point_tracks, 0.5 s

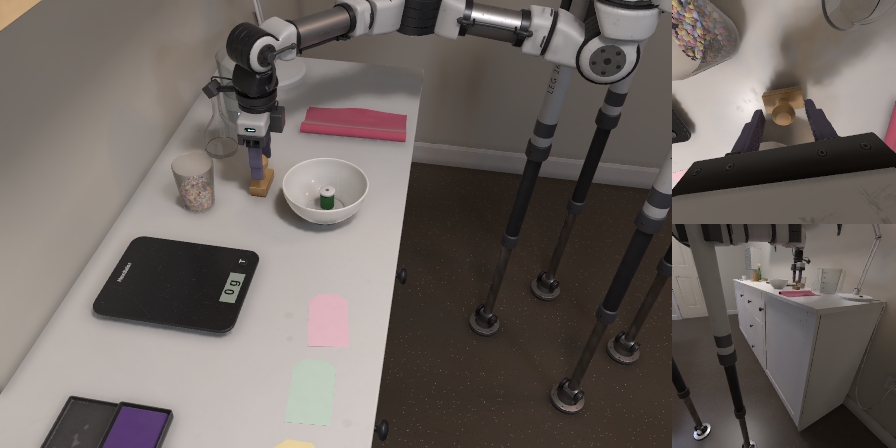R -136 -113 1118, -2 74 68, 13 -67 73, 56. Camera 1575, 2 -74 -67
0: (256.1, 103.9, 1.037)
1: (255.7, 173.7, 1.091)
2: (264.7, 149.0, 1.146)

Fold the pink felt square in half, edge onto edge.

0: (257.0, 107.3, 1.041)
1: (258.5, 169.8, 1.109)
2: (262.7, 158.0, 1.136)
